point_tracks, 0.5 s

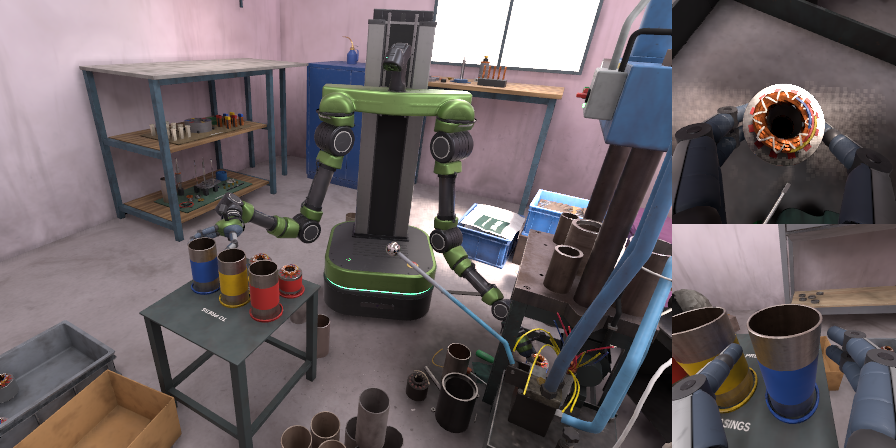R -382 76 1153, -34 56 -76, -94 -18 29, 94, tips 0 -56 146, 12 55 147, -12 55 147. L 733 518 1413, 57 77 28, -17 44 -88, 61, tips 0 39 145, 12 -39 147, -12 -39 147. Base. Camera 1119, 4 -89 -45
0: (229.4, 225.7, 1.244)
1: (223.6, 252.2, 1.136)
2: (191.6, 244.5, 1.169)
3: (0.000, -0.056, 0.146)
4: (0.012, 0.055, 0.147)
5: (-0.012, 0.055, 0.147)
10: (520.7, 341.8, 1.380)
11: (538.2, 373.0, 1.377)
12: (531.9, 356.1, 1.449)
13: (0.000, 0.039, 0.145)
14: (0.012, -0.039, 0.147)
15: (-0.012, -0.039, 0.147)
base: (0.000, 0.000, 0.000)

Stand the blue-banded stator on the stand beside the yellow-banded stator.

0: (220.6, 194.8, 1.301)
1: (217.7, 212.5, 1.186)
2: (186.9, 214.6, 1.224)
3: (0.000, -0.057, 0.146)
4: (0.012, 0.056, 0.147)
5: (-0.012, 0.056, 0.147)
10: (501.9, 320.3, 1.332)
11: (517.8, 351.9, 1.336)
12: (518.6, 337.5, 1.386)
13: (0.000, 0.003, 0.133)
14: (0.012, -0.008, 0.140)
15: (-0.012, -0.008, 0.140)
